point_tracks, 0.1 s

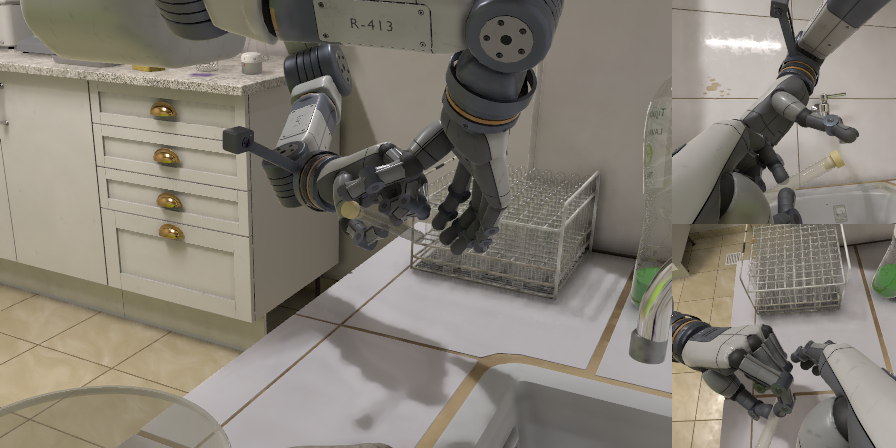R 54 -10 689, -66 63 41, 64 20 74, 96, tips 15 -25 116, 21 118 117, 4 119 118, -12 119 114, -28 116 93. L 54 7 694, 23 69 -69, -66 62 41, 0, tips 19 -35 106, 19 -55 108, 6 -45 62, -10 -43 56, -22 -41 51. Camera 358, 1 -94 -33
0: (496.5, 120.8, 0.641)
1: (355.4, 197.5, 0.647)
2: (431.6, 225.4, 0.732)
3: (0.015, -0.025, 0.116)
4: (0.021, 0.118, 0.117)
5: (0.004, 0.119, 0.118)
6: (-0.012, 0.119, 0.114)
7: (-0.028, 0.116, 0.093)
10: (362.2, 147.9, 0.776)
11: (387.9, 238.0, 0.698)
12: (403.4, 224.2, 0.690)
13: (0.019, -0.035, 0.106)
14: (0.019, -0.055, 0.108)
15: (0.006, -0.045, 0.062)
16: (-0.010, -0.043, 0.056)
17: (-0.022, -0.041, 0.051)

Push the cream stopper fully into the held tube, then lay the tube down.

0: (483.9, 132.8, 0.647)
1: (344.5, 208.9, 0.653)
2: (421.6, 235.0, 0.739)
3: (0.016, -0.025, 0.116)
6: (-0.013, 0.120, 0.113)
10: (362.2, 147.9, 0.776)
11: (387.8, 238.0, 0.698)
12: (403.3, 224.2, 0.690)
13: (0.020, -0.051, 0.098)
14: (0.022, -0.040, 0.099)
